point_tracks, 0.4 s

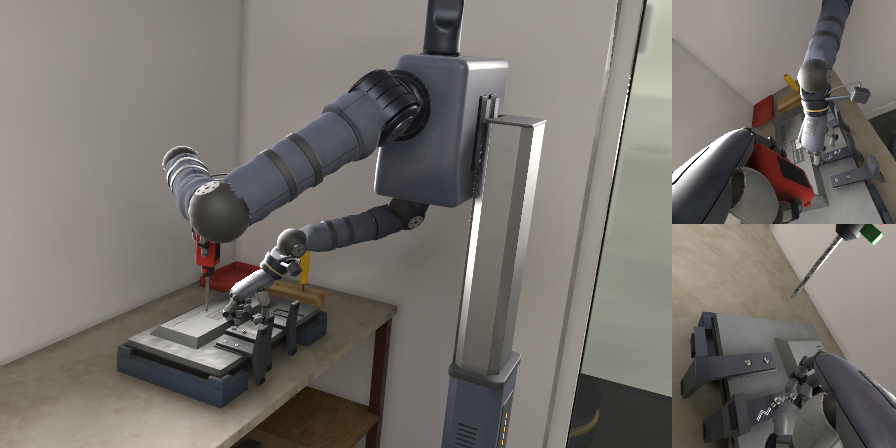R -210 240 1662, -7 96 26, -95 2 -30, 15, tips 18 25 106, 17 69 107, 6 43 74, -10 41 66, -21 39 59. L -267 48 1502, -6 96 28, -22 26 -94, 36, tips 15 -22 124, 21 -73 125, 4 -73 125, -13 -69 122, -28 -69 109. Base. Camera 794, 7 -96 -27
0: (247.5, 277.0, 1.630)
1: (253.1, 324.7, 1.667)
2: (238.1, 325.6, 1.656)
3: (0.018, 0.025, 0.106)
4: (0.017, 0.069, 0.107)
5: (0.006, 0.043, 0.074)
6: (-0.010, 0.041, 0.066)
7: (-0.021, 0.039, 0.059)
10: (209.6, 190.8, 1.468)
11: (203.7, 249.6, 1.475)
12: (214.0, 241.9, 1.528)
13: (0.015, -0.022, 0.124)
14: (0.021, -0.073, 0.125)
15: (0.004, -0.073, 0.125)
16: (-0.013, -0.069, 0.122)
17: (-0.028, -0.069, 0.109)
base: (0.000, 0.000, 0.000)

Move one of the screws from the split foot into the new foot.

0: (244.7, 281.5, 1.632)
1: (248.8, 329.2, 1.668)
2: (237.0, 329.9, 1.659)
3: (0.018, 0.030, 0.106)
4: (0.017, 0.064, 0.107)
5: (0.006, 0.043, 0.073)
10: (209.8, 190.3, 1.468)
11: (205.3, 248.1, 1.482)
12: (212.8, 242.5, 1.521)
13: (0.016, -0.051, 0.116)
14: (0.020, -0.055, 0.121)
15: (0.005, -0.064, 0.123)
16: (-0.012, -0.066, 0.121)
base: (0.000, 0.000, 0.001)
